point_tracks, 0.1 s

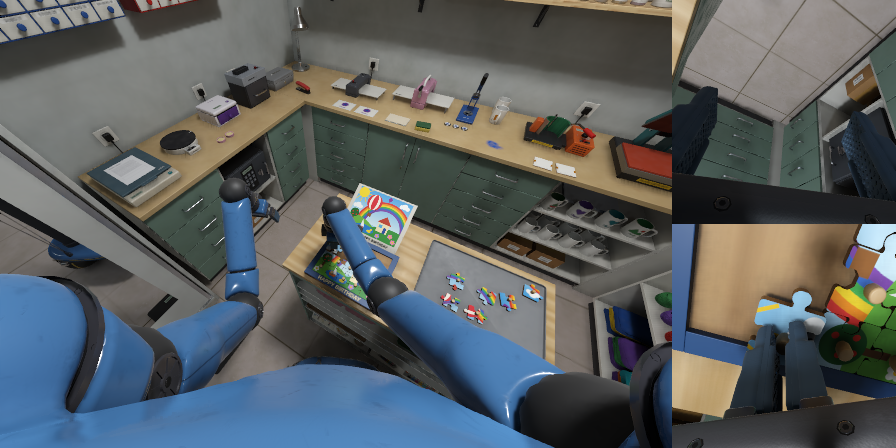R -7 81 895, 0 59 81, -5 81 -59, 10. L -270 -27 831, 4 28 96, -99 -10 7, 94. Base. Camera 822, 0 -59 -81
0: (333.2, 225.7, 0.798)
1: (333.5, 240.0, 0.904)
2: (333.1, 246.5, 0.886)
10: (249.2, 204.1, 0.716)
11: (247.6, 214.3, 0.836)
12: (277.3, 217.3, 0.827)
base: (0.000, 0.000, 0.000)

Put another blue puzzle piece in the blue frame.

0: (333.1, 226.2, 0.799)
1: (333.4, 241.4, 0.902)
2: (333.1, 245.8, 0.890)
10: (249.3, 204.1, 0.716)
11: (247.6, 214.3, 0.835)
12: (277.4, 217.3, 0.827)
